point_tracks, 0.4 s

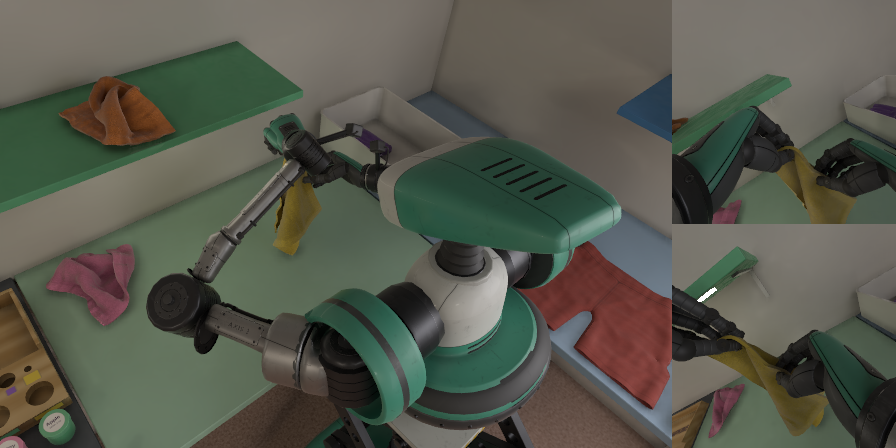R -67 -108 1153, -93 36 7, -22 -72 66, 0, tips 14 41 122, 21 56 125, 4 56 124, -12 52 122, -27 54 109. L -92 -166 1085, -7 28 96, 43 88 -22, 0, tips 15 -37 125, 21 -51 126, 4 -50 126, -13 -47 122, -28 -49 109. Base. Camera 1015, 9 -68 -72
0: (354.5, 157.1, 1.145)
1: (306.4, 179.0, 1.147)
2: (304.8, 173.3, 1.160)
3: (0.014, 0.041, 0.122)
4: (0.021, 0.056, 0.125)
5: (0.004, 0.056, 0.124)
6: (-0.012, 0.052, 0.122)
7: (-0.027, 0.054, 0.109)
10: (291.7, 119.7, 0.970)
11: (294.5, 150.0, 1.082)
12: (290.7, 142.2, 1.087)
13: (0.015, -0.037, 0.125)
14: (0.021, -0.051, 0.126)
15: (0.004, -0.050, 0.126)
16: (-0.013, -0.047, 0.122)
17: (-0.028, -0.049, 0.109)
base: (0.000, 0.000, 0.000)

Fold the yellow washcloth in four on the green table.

0: (354.4, 157.2, 1.145)
1: (306.4, 179.1, 1.147)
2: (304.8, 173.5, 1.160)
3: (0.017, 0.053, 0.118)
4: (0.020, 0.048, 0.122)
5: (0.004, 0.054, 0.123)
10: (291.6, 119.5, 0.969)
11: (294.5, 149.7, 1.082)
12: (290.7, 141.9, 1.086)
13: (0.017, -0.056, 0.117)
14: (0.020, -0.039, 0.122)
15: (0.005, -0.044, 0.123)
16: (-0.013, -0.048, 0.122)
